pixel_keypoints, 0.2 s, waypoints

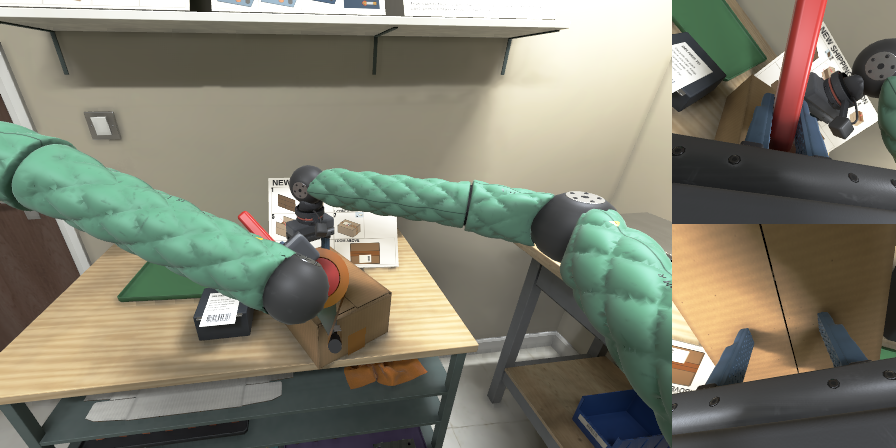R -62 97 795, 0 90 44, -82 25 -51, 69. L -112 56 595, -29 -13 95, 73 -68 12, 22. Base. Camera 573, 0 -90 -44

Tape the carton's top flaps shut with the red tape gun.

R473495503490549506459567501 L470577500473531494464539506 B500500500
